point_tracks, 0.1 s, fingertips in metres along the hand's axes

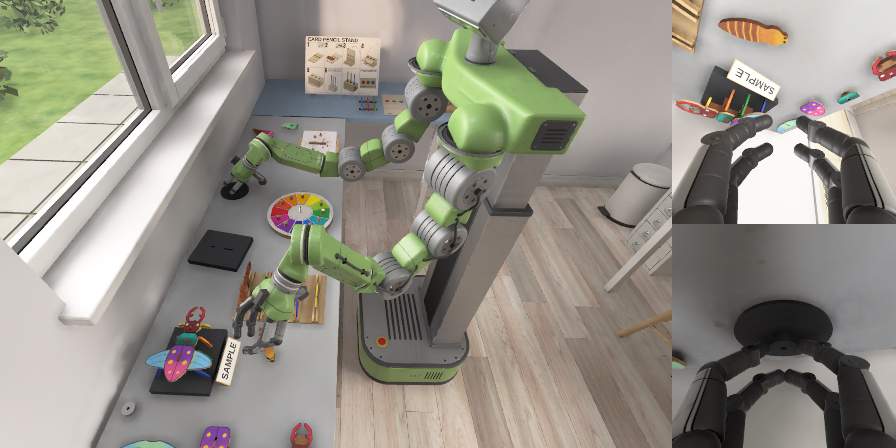R -403 -151 1306, -63 43 65, -25 67 -69, 26, tips 18 -21 146, 18 21 146, -18 7 142, -18 -7 142. L -183 246 725, -52 82 25, 61 56 -56, 25, tips 18 21 146, 18 -21 147, -18 -20 147, -18 20 147. Base. Camera 840, 2 -72 -70
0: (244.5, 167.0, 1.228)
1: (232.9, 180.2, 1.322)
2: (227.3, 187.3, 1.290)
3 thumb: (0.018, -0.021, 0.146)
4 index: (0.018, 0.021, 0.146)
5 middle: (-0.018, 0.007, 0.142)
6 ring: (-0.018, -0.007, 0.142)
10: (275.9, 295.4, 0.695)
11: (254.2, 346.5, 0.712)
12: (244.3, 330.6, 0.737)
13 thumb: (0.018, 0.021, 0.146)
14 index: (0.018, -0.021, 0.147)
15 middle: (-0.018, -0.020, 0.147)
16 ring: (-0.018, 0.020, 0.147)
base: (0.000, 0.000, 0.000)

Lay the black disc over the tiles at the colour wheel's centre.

0: (243.5, 161.7, 1.212)
1: (230.9, 176.5, 1.300)
2: (227.0, 181.4, 1.278)
3 thumb: (0.018, -0.016, 0.145)
4 index: (0.018, 0.015, 0.144)
5 middle: (-0.018, 0.014, 0.144)
6 ring: (-0.018, -0.014, 0.144)
10: (275.7, 295.4, 0.695)
11: (254.2, 346.6, 0.712)
12: (244.1, 330.6, 0.737)
15 middle: (-0.018, -0.021, 0.147)
